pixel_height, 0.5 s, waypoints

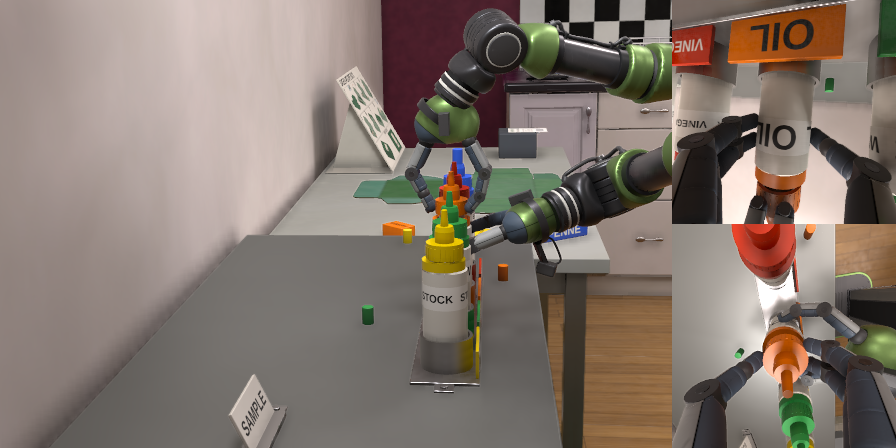R 154 315 1421, 3 100 -1, 98 -3 -21, 40, tips 0 -29 146, 12 29 147, -12 29 147. L 161 380 1418, -84 37 39, -42 0 -91, 50, tips 0 34 145, 12 -34 146, -12 -33 147. Base. Camera 483, -1 23 97, 100 3 0

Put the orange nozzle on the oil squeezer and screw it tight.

R451200167500622499483t500513496i500488497m500489497 L455244103500465500486t500487497i500511498m500511498 B501499500
